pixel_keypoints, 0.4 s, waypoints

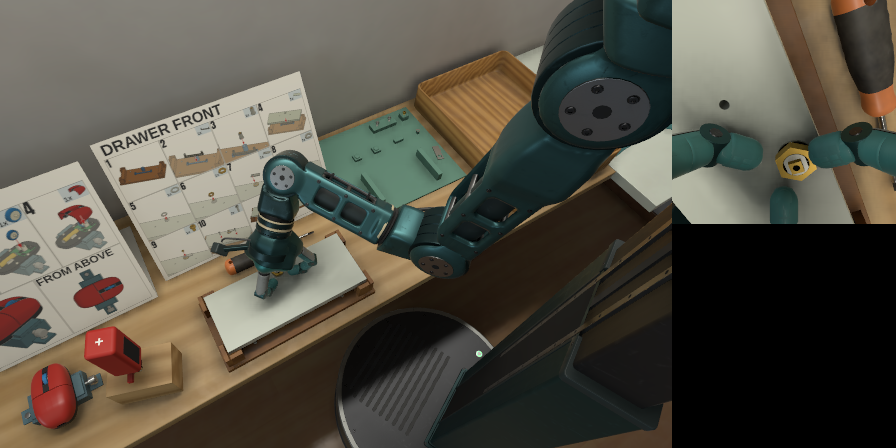R -110 97 844, -3 53 85, 38 -78 50, 33, tips 0 -24 137, 23 13 137, -21 12 137. Base. Camera 831, 3 -53 -85

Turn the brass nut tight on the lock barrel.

R428528501430589502441558499t500500500i497499499m501499499 B500500500
